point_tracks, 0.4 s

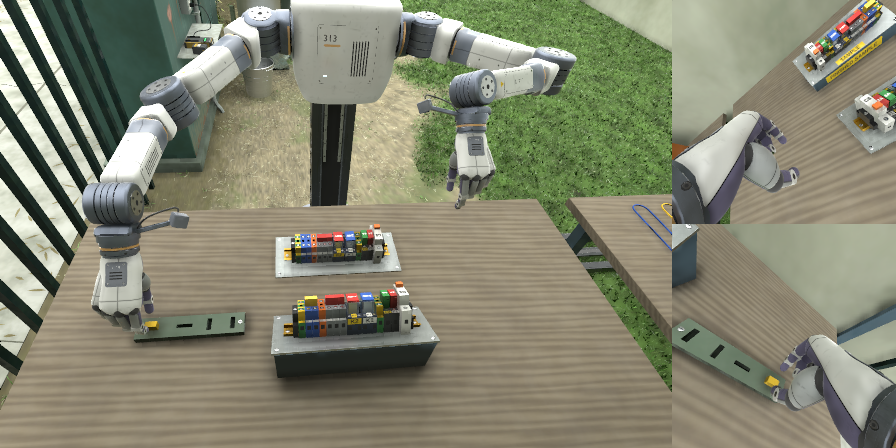R -354 174 688, -6 68 73, 10 73 -68, 14, tips 15 27 124, 15 68 125, 6 44 74, -10 40 66, -21 39 60. L 265 -65 826, -6 69 72, -10 -72 68, 26, tips 15 -18 124, 15 -75 125, 7 -43 74, -10 -40 66, -21 -40 59. Base. Camera 693, 5 -69 -72
0: (121.5, 279.8, 0.601)
1: (147.1, 308.6, 0.699)
2: (142.6, 325.3, 0.676)
3: (0.015, 0.027, 0.124)
4: (0.015, 0.068, 0.125)
5: (0.006, 0.044, 0.074)
6: (-0.010, 0.040, 0.066)
7: (-0.021, 0.039, 0.060)
10: (471.0, 149.3, 0.739)
11: (450.4, 187.2, 0.842)
12: (457.2, 201.1, 0.810)
13: (0.015, -0.018, 0.124)
14: (0.015, -0.075, 0.125)
15: (0.007, -0.043, 0.074)
16: (-0.010, -0.040, 0.066)
17: (-0.021, -0.040, 0.059)
base: (0.000, 0.000, 0.000)

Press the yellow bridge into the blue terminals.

0: (126.8, 288.3, 0.618)
1: (150.6, 317.3, 0.714)
2: (147.4, 329.7, 0.696)
3: (0.015, 0.033, 0.124)
4: (0.015, 0.062, 0.125)
6: (-0.010, 0.040, 0.065)
7: (-0.021, 0.040, 0.060)
10: (470.9, 149.4, 0.739)
11: (450.4, 187.3, 0.842)
12: (457.1, 201.2, 0.810)
13: (0.015, -0.017, 0.124)
15: (0.007, -0.043, 0.073)
